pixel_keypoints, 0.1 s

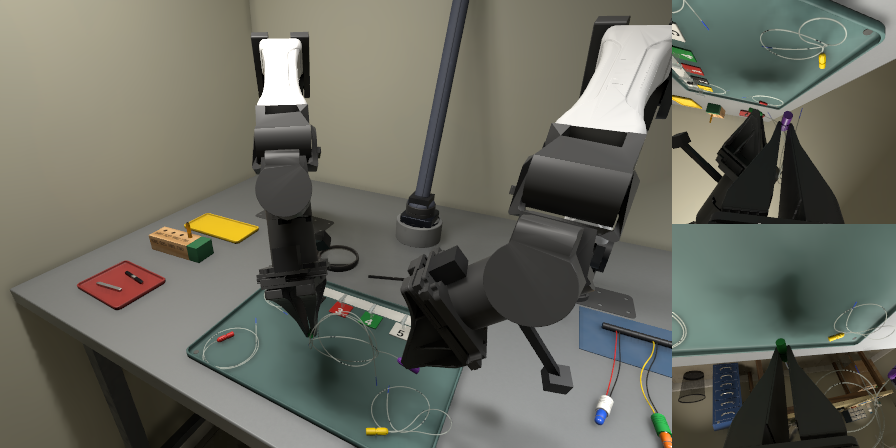R -34 139 513, 13 99 -4, 99 -13 -10, 7. L 85 149 422, -72 45 53, -36 42 -83, 7. Camera 422, -1 -89 -46

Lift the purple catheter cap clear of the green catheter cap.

R444501505452633502469628510 L685633492578697502582676493
